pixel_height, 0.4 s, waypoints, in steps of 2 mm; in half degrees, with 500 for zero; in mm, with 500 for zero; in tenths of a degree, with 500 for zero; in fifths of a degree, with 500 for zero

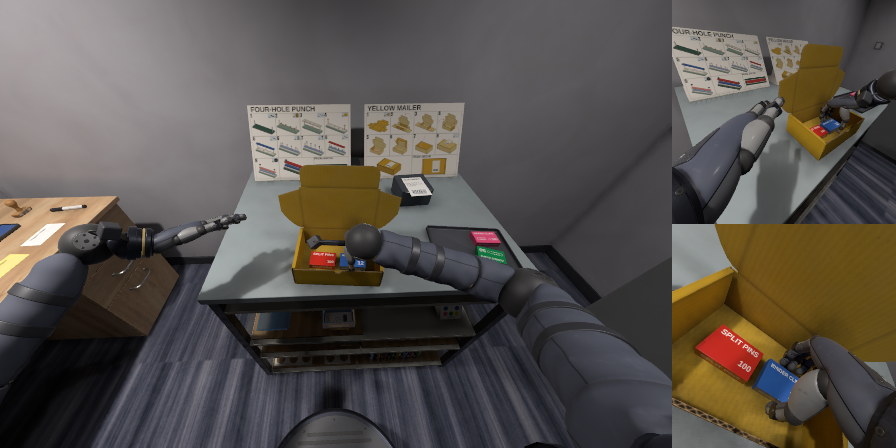R 44 527 399, 0 100 0, 4 0 100, 57, tips 15 10 124, 21 81 126, 4 82 126, -13 82 122, -27 80 109. L -258 414 327, 70 70 -15, -34 15 -93, 29, tips 56 -104 74, 27 -143 97, 4 -154 102, -17 -145 97, -40 -123 85. Base. Head -2 44. Camera 1410, 0 69 72, 100 0 0

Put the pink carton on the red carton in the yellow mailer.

R350257444500500500505t500499500i500503500m500503500r500504500l500506500 L225253498500500500499t499500500i500500500m500501500r500500500l500499499 B500500500 E503500
